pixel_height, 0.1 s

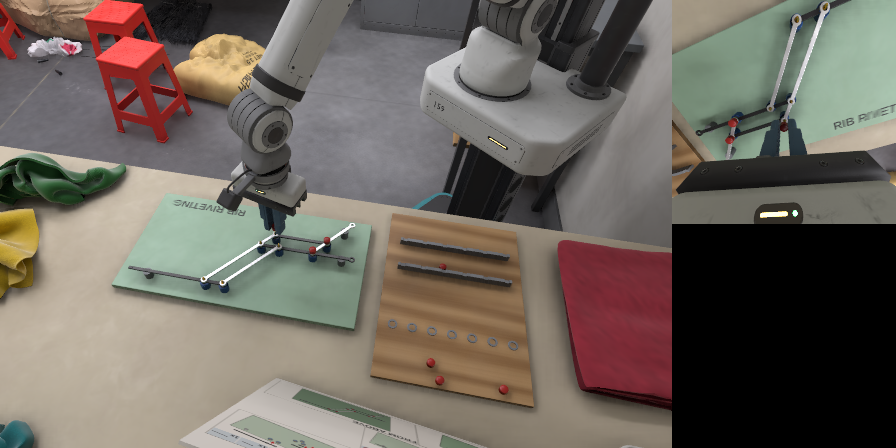R -95 590 479, 0 100 0, -90 0 43, 11. Base. Camera 650, 2 77 63, 100 -2 0

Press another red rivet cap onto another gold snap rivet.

R274228049500500500489 B500500500
